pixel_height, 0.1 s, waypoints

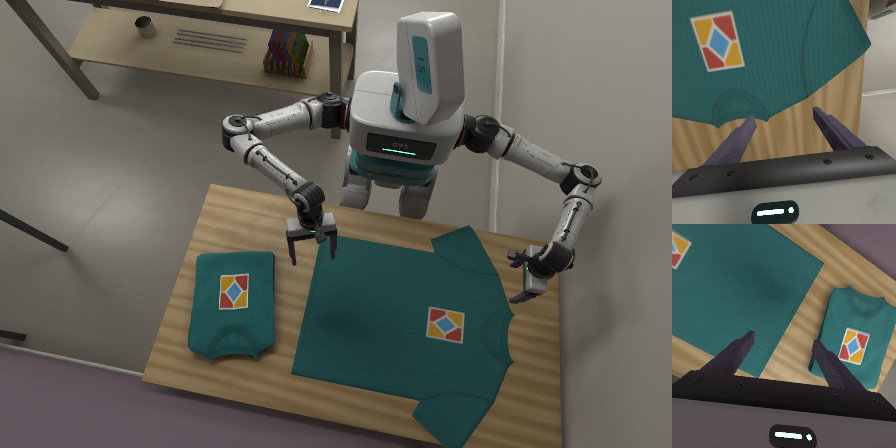R -70 1153 378, -1 95 -30, -98 -7 -19, 105. L 556 1233 320, 0 100 0, 18 0 98, 104. Base. Camera 1384, 0 92 39, 100 0 0

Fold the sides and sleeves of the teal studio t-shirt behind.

R314256216504484502495 L512283139499499500493 B500500500
